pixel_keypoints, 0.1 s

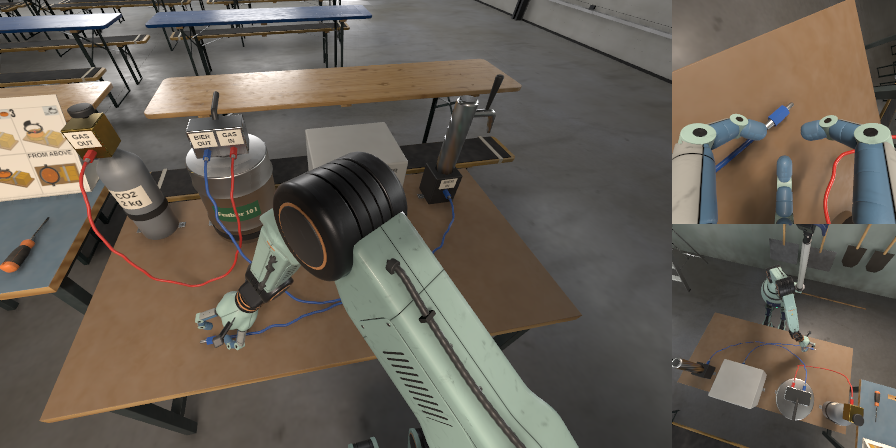R -289 261 707, -61 60 51, -55 -79 27, 42, tips 0 -29 133, 25 14 132, -25 15 133. Base. Head -10 48. Camera 755, 0 -67 -74

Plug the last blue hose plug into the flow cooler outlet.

R400628505385678503373641506t500500500i500500500m500500501
